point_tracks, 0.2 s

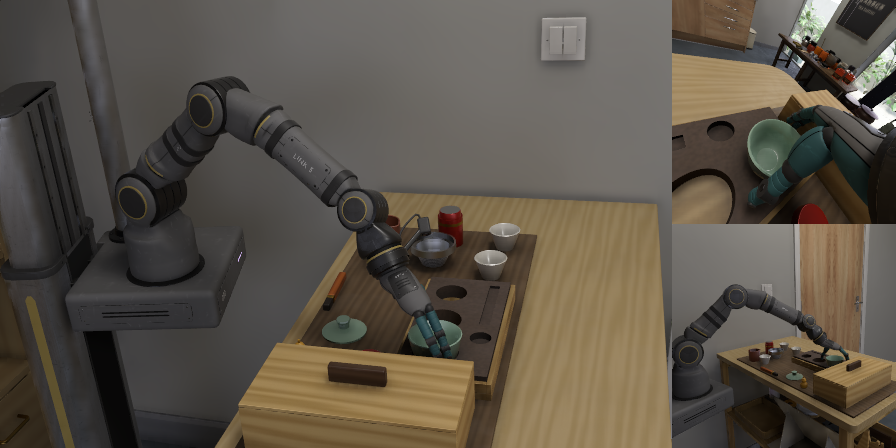R 144 169 1267, 37 82 44, 20 39 -90, 81, tips 13 -17 100, 18 95 101, 4 96 102. Base. Camera 767, -8 -90 -42
0: (404.4, 272.5, 1.214)
1: (421.8, 319.9, 1.312)
2: (442.5, 354.3, 1.222)
3: (0.013, -0.017, 0.100)
4: (0.018, 0.095, 0.101)
5: (0.004, 0.096, 0.102)
base: (0.000, 0.000, 0.000)

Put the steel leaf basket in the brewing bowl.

0: (404.6, 241.9, 1.219)
1: (419.5, 291.5, 1.318)
2: (443.1, 322.9, 1.228)
3: (0.013, -0.019, 0.099)
4: (0.018, 0.096, 0.100)
5: (0.004, 0.098, 0.101)
